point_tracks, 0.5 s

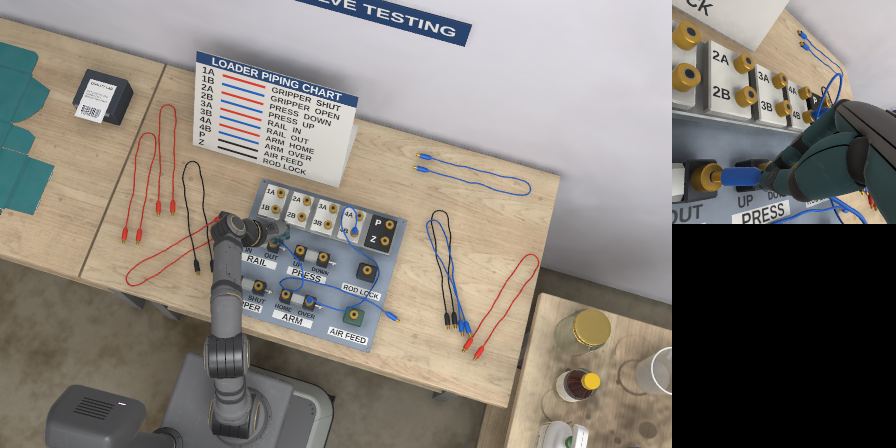R -142 42 1927, 8 45 89, 88 -45 15, 0, tips 14 34 105, 14 43 106, 5 38 52. Base. Camera 1957, 2 -29 -96
0: (271.2, 218.2, 1.821)
1: (274.9, 241.7, 1.926)
2: (282.0, 238.1, 1.929)
3: (0.014, 0.034, 0.105)
4: (0.014, 0.043, 0.106)
5: (0.005, 0.038, 0.052)
base: (0.000, 0.000, 0.000)

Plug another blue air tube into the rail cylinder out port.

0: (268.5, 218.2, 1.820)
1: (271.2, 239.9, 1.927)
2: (278.3, 236.3, 1.930)
3: (0.014, 0.044, 0.102)
4: (0.016, 0.034, 0.103)
